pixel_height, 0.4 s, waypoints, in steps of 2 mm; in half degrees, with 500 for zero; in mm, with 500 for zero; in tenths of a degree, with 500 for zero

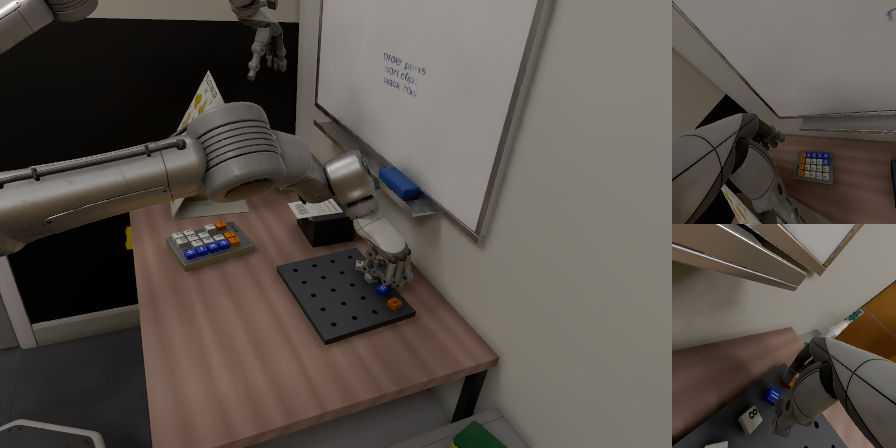R 140 575 747, -3 100 -3, 76 0 -65, 13, tips 16 30 122, 18 72 124, 7 47 80, -10 43 72. L -141 265 1131, 0 100 0, -38 0 -92, 104, tips 9 10 133, 25 -112 135, 6 -113 135, -11 -113 131. Base. Camera 1379, 4 51 86, 100 -8 0

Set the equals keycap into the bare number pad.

R382287393500500500490t501506500i501492500m500500499r500500500 L267069557500501499500 B500500500
